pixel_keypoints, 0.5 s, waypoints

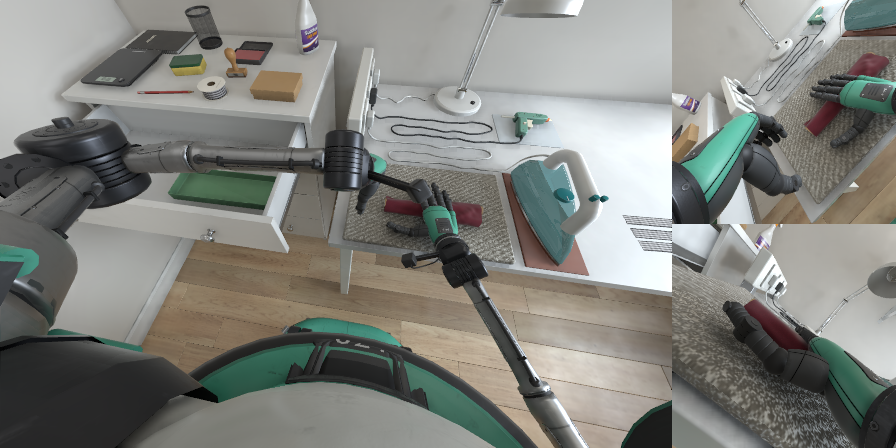R 240 -9 641, 1 1 100, -2 -100 1, 94, tips 118 39 42, 27 144 96, 4 152 105, -17 145 97, -40 122 86. L 70 -62 497, 1 48 88, -43 79 -43, 63, tips 15 -8 124, 21 -85 125, 4 -86 125, -13 -86 122, -28 -88 109. Base. Camera 534, -2 -49 -87

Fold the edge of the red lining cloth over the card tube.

R601492502583522502582467502t500501500i500500501m500502497r500500500l500499501 L538397501522480498538435503t500500500i500499500m500500500r501499500l500500500 B500500500
